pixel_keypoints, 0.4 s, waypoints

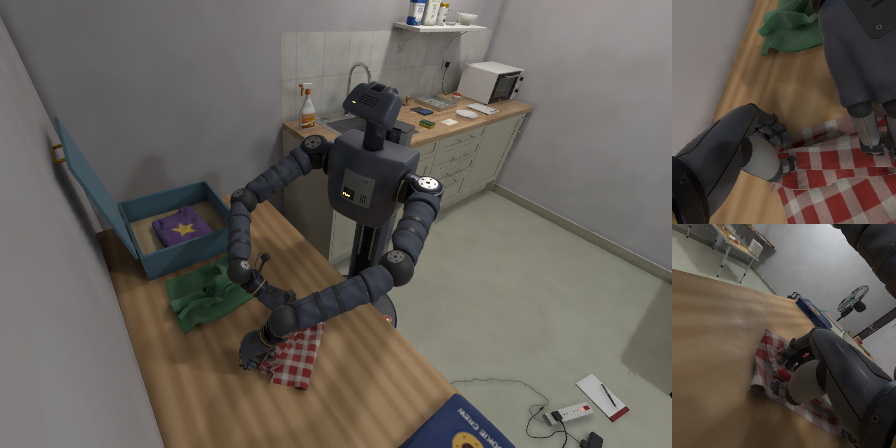R -140 295 1006, 24 83 50, 90 0 -43, 24, tips 15 27 124, 21 66 126, 4 66 125, -12 66 122, -28 68 109. L -206 373 896, 9 79 60, 98 3 -18, 25, tips 15 -27 124, 21 -67 125, 4 -67 125, -12 -66 121, -28 -68 109. Base. Camera 1690, 9 -78 -62

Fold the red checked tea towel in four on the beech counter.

R431586498431623504444628509t500500500i500500500m500500500r500501500l499499501 L405647505418687508406683503t500500500i500500500m500500500r500500500l500500500 B500500500
